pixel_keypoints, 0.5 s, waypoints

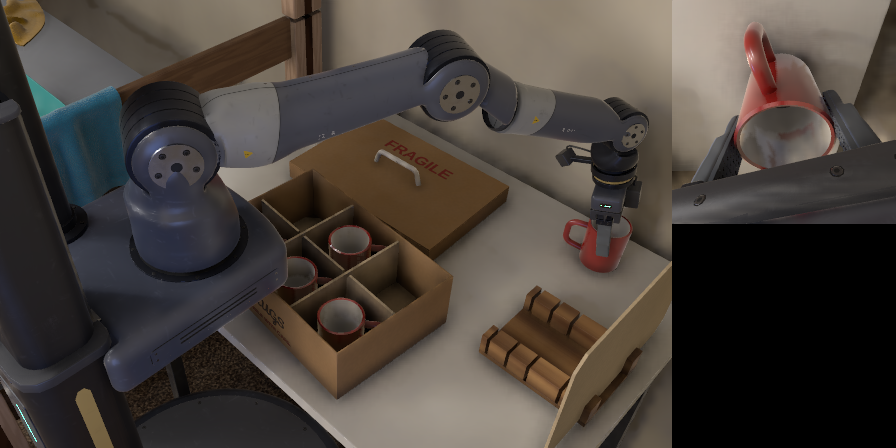R 472 19 1235, 16 77 62, 43 -62 66, 70. Base. Camera 914, 0 -74 -68

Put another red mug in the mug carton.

R785381459774492463782450460 B500500500
